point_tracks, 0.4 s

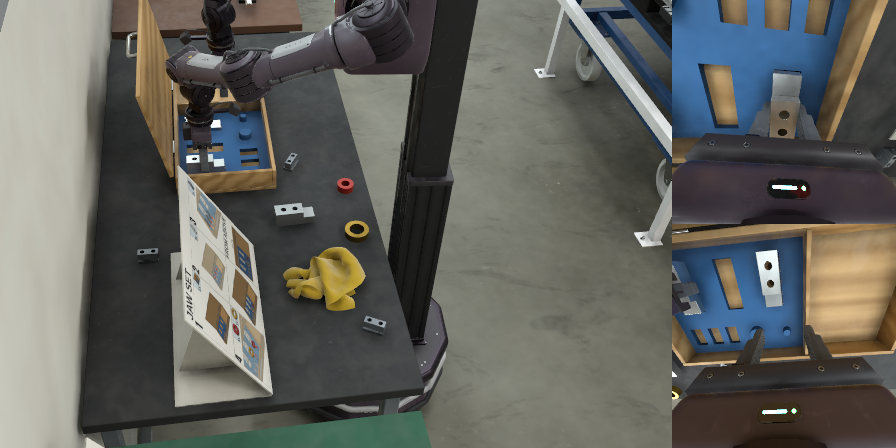R -301 -368 2097, -4 72 69, -17 -69 71, 56. L -337 -158 2016, -2 79 61, 17 61 -78, 34. Base. Camera 1348, 5 -72 -70
0: (219.6, 45.1, 2.014)
1: (223.1, 92.8, 2.070)
2: (221.2, 76.7, 2.124)
10: (199.4, 120.6, 1.943)
11: (203.7, 167.3, 1.995)
12: (202.9, 155.7, 2.038)
base: (0.000, 0.000, 0.000)

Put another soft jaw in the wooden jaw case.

0: (219.6, 45.2, 2.013)
1: (223.1, 92.9, 2.069)
2: (221.3, 76.8, 2.123)
10: (199.5, 126.8, 1.937)
11: (203.3, 167.1, 2.013)
12: (202.9, 162.2, 2.027)
